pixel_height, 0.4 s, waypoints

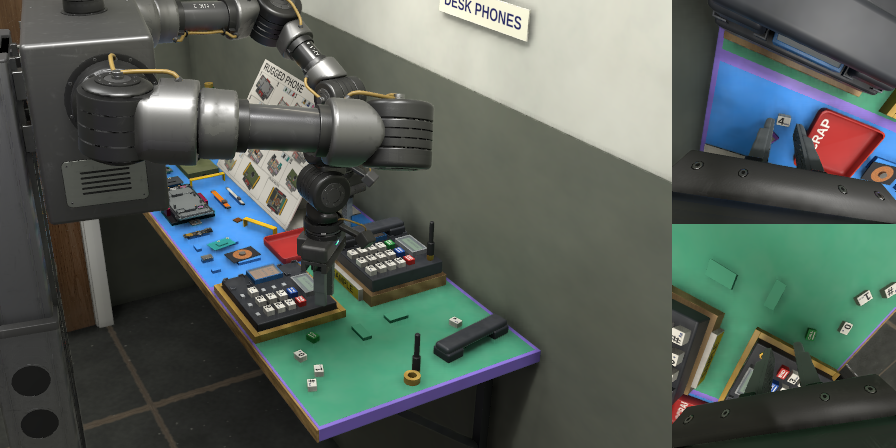R -24 810 1318, 0 100 0, -31 0 -95, 28. L 3 840 1646, 0 100 0, -80 0 -60, 28. Base. Camera 881, 0 45 89, 100 0 0

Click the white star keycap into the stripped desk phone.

R371292071500577500500 L338224041 B500500500
